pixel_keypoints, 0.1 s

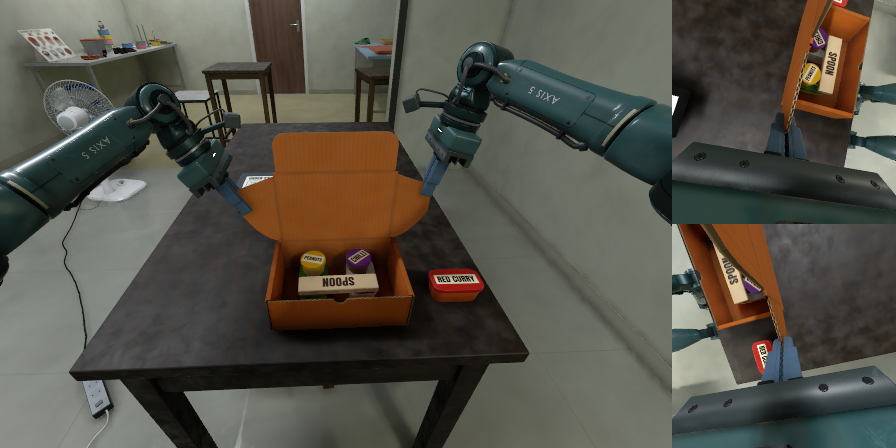R 172 -67 558, -24 79 56, -1 -58 82, 2. L -174 -33 562, 50 68 54, 8 58 -81, 2. Base. Head -3 36. Camera 469, 0 -81 -58

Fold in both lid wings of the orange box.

R621356481591451493590445485 L359402472408478492408472483 B500500500
